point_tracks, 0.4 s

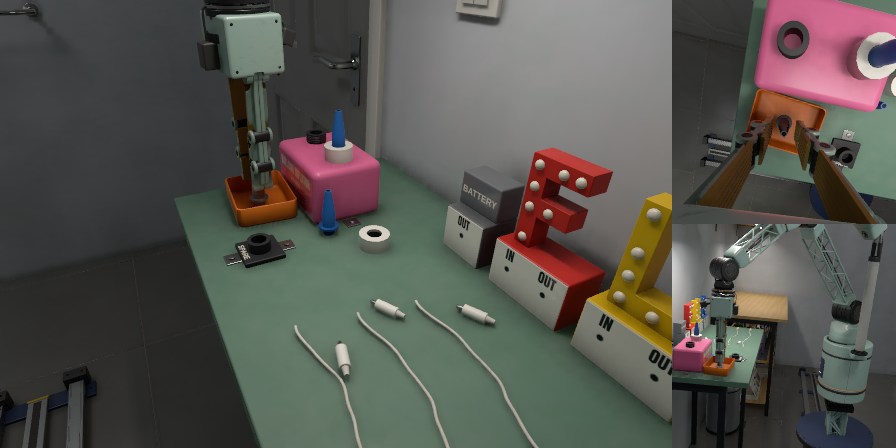R -134 -90 735, 1 86 52, 50 44 -74, 38. Camera 369, -1 -86 -51
0: (246.9, 97.0, 0.674)
1: (248.6, 163.1, 0.757)
2: (261.4, 175.4, 0.714)

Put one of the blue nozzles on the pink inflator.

0: (252.8, 62.2, 0.625)
1: (259.2, 135.7, 0.714)
2: (261.6, 150.2, 0.659)
